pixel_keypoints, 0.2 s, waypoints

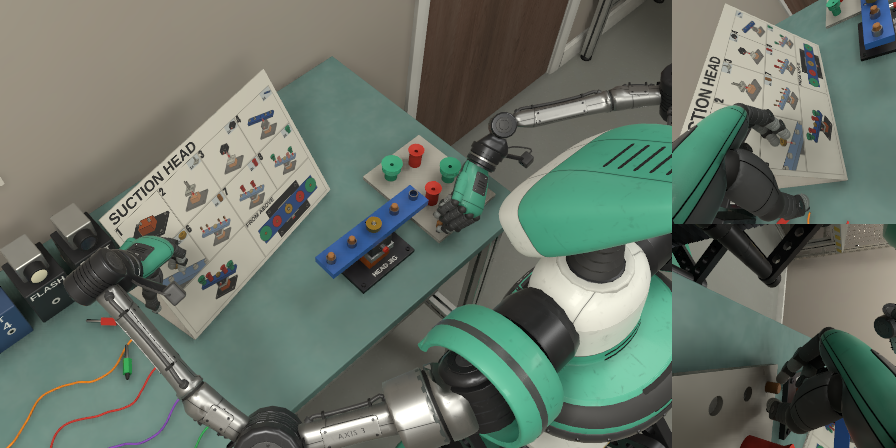R 208 -5 1474, -64 46 61, 6 83 -56, 9, tips 15 28 124, 16 62 126, 7 44 74, -10 41 66, -22 39 59. L -274 98 1199, 0 55 83, -29 80 -53, 65, tips 15 -7 125, 24 -87 126, 7 -87 125, -10 -41 66, -21 -39 59. Base. Camera 2099, -1 -56 -83

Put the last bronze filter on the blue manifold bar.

R649453502602489501604503503t500504500i501493500m500500500r500500500l501500499 L315531500319625499342555501t500500500i500500500m500500500l500500500
